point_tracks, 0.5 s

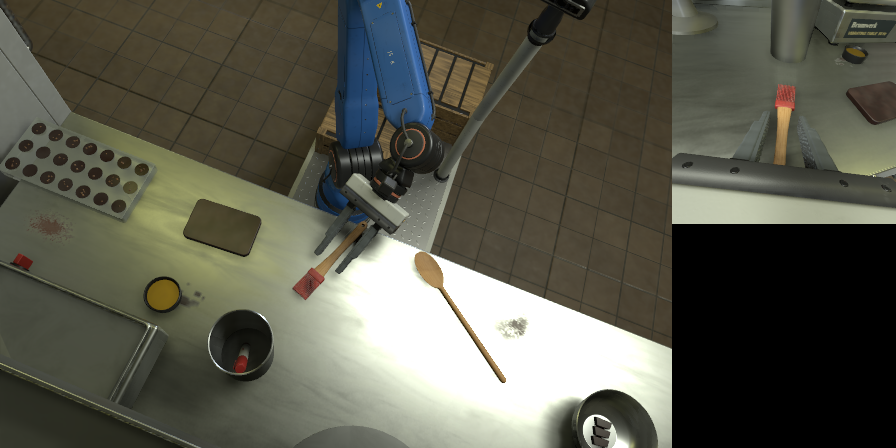R -10 69 990, -59 77 24, -75 -64 18, 45. Camera 957, 10 -37 -92
0: (366.6, 211.1, 0.960)
1: (342.3, 267.8, 0.984)
2: (318.3, 246.8, 0.996)

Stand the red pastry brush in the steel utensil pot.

0: (366.4, 211.1, 0.960)
1: (334.6, 261.3, 0.987)
2: (325.5, 253.3, 0.992)
